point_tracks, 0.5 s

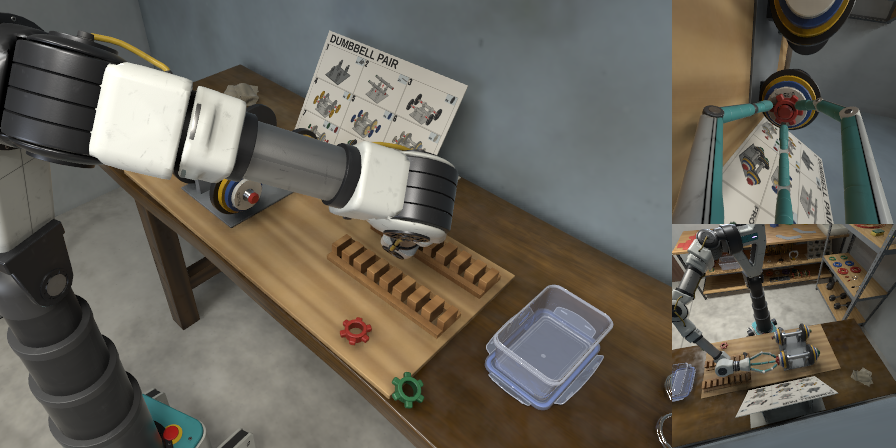R -41 -127 1207, -69 -33 64, 13 -93 -35, 40, tips 0 -27 200, 23 13 200, -23 13 200. Base. Camera 797, 0 -75 -66
0: (354.8, 181.7, 1.130)
1: (315.0, 179.4, 1.217)
2: (318.1, 153.5, 1.196)
3: (0.000, -0.027, 0.200)
4: (0.023, 0.013, 0.200)
5: (-0.023, 0.013, 0.200)
base: (0.000, 0.000, 0.000)

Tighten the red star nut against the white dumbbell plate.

0: (349.3, 178.7, 1.138)
1: (302.9, 172.7, 1.205)
2: (320.4, 155.2, 1.225)
